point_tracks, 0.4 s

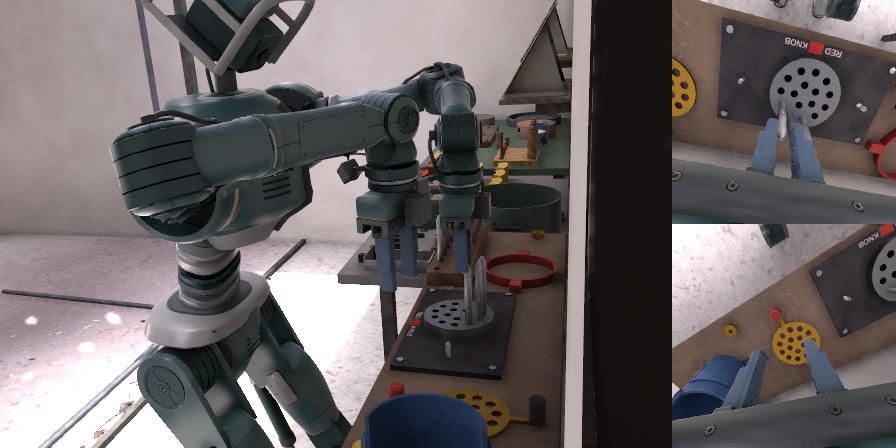R 84 67 894, 9 95 30, 58 -29 76, 44. L 203 61 1077, 9 95 31, 32 -32 89, 15. Base. Camera 540, -8 -95 -30
0: (392.2, 186.4, 0.858)
1: (385.6, 282.2, 0.870)
2: (410.2, 265.3, 0.918)
10: (459.2, 188.9, 1.040)
11: (463.4, 257.0, 1.092)
12: (460.1, 265.0, 1.061)
base: (0.000, 0.000, 0.000)

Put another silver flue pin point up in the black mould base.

0: (392.2, 186.4, 0.858)
1: (385.6, 282.1, 0.870)
2: (410.1, 265.3, 0.918)
10: (454.8, 161.4, 1.065)
11: (459.7, 228.1, 1.123)
12: (455.1, 237.4, 1.082)
